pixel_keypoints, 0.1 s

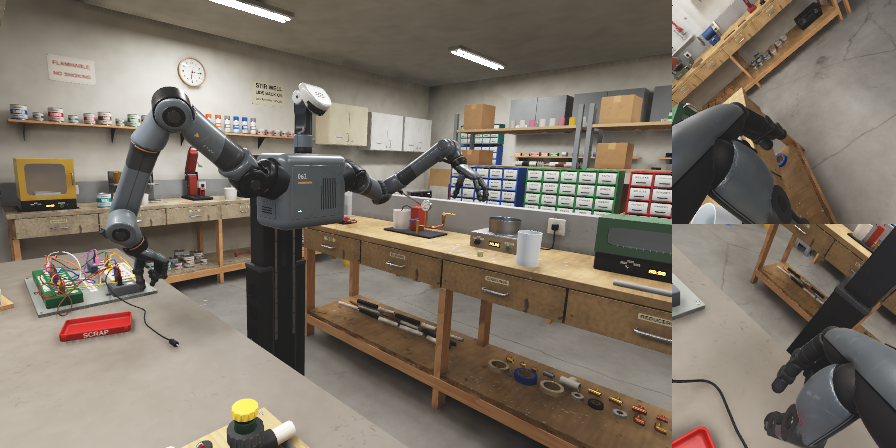R -571 182 1176, -17 97 20, 52 -8 85, 10, tips 17 28 123, 25 65 125, 6 44 75, -13 41 67. L 540 -111 1576, -2 99 17, -69 -14 71, 96, tips 17 13 122, 29 -106 123, 6 -107 125, -18 -107 121. Base. Camera 503, 2 -99 -17

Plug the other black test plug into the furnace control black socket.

R315542468316603461323600454t500499500i500500500m500500500r500500500 L632414500
